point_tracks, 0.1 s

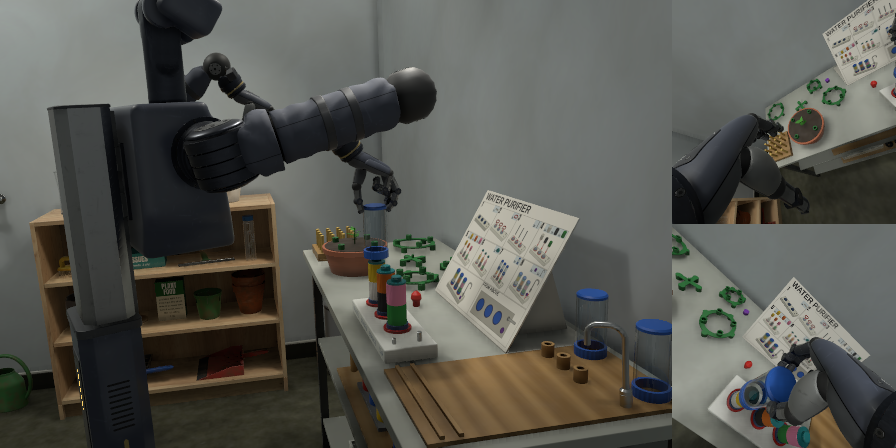R 91 -42 1362, 5 98 20, 95 -11 28, 49, tips 15 13 124, 23 76 126, 6 77 126, -10 43 56, -22 42 51. L -207 -241 1629, 5 98 20, -93 12 -34, 96, tips 15 12 123, 21 -106 124, 4 -106 125, -13 -107 122, -28 -104 102. Base. Camera 502, -5 -98 -20
0: (372.0, 153.6, 1.338)
1: (360.3, 206.6, 1.352)
2: (387.8, 203.7, 1.372)
3: (0.015, 0.013, 0.124)
4: (0.023, 0.076, 0.126)
5: (0.006, 0.077, 0.126)
6: (-0.010, 0.043, 0.056)
7: (-0.022, 0.042, 0.051)
10: (257.4, 92.4, 1.604)
11: (240.1, 137.9, 1.609)
12: (280.8, 135.1, 1.648)
13: (0.015, 0.012, 0.123)
14: (0.021, -0.106, 0.124)
15: (0.004, -0.106, 0.125)
16: (-0.013, -0.107, 0.122)
17: (-0.028, -0.104, 0.102)
base: (0.000, 0.000, 0.000)

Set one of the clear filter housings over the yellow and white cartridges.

0: (372.3, 161.0, 1.342)
1: (363.5, 213.6, 1.358)
2: (385.2, 211.2, 1.373)
3: (0.015, 0.031, 0.122)
4: (0.022, 0.067, 0.124)
5: (0.006, 0.068, 0.123)
6: (-0.010, 0.043, 0.055)
10: (257.4, 92.4, 1.604)
11: (240.1, 137.9, 1.609)
12: (280.7, 135.1, 1.648)
